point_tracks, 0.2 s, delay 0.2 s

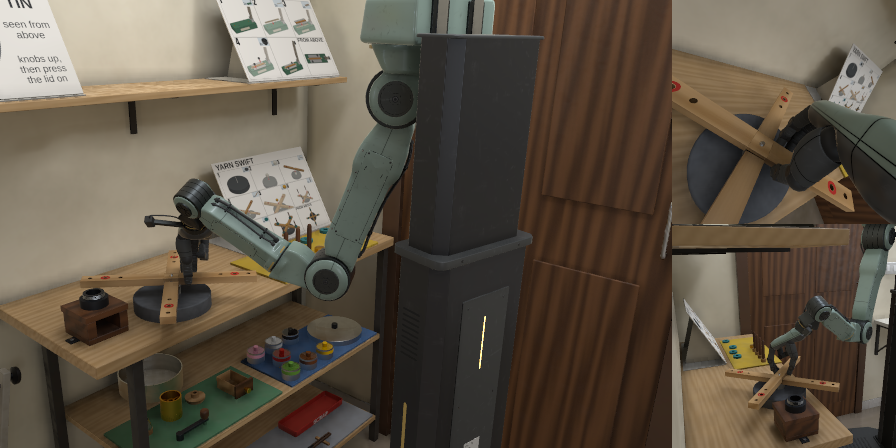R -367 125 1544, -6 95 30, -17 -30 94, 28, tips 19 32 149, 31 78 150, 9 79 150, -13 51 67. Base. Camera 1504, 2 -95 -30
0: (187.2, 227.6, 1.509)
1: (187.2, 277.0, 1.522)
2: (188.1, 269.8, 1.567)
3: (0.019, 0.032, 0.149)
4: (0.031, 0.078, 0.150)
5: (0.009, 0.079, 0.150)
6: (-0.013, 0.051, 0.067)
base: (0.000, 0.000, 0.000)

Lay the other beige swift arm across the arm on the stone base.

0: (188.8, 227.9, 1.508)
1: (188.8, 276.2, 1.528)
2: (189.4, 271.2, 1.559)
3: (0.023, 0.067, 0.136)
4: (0.029, 0.061, 0.144)
5: (0.007, 0.063, 0.143)
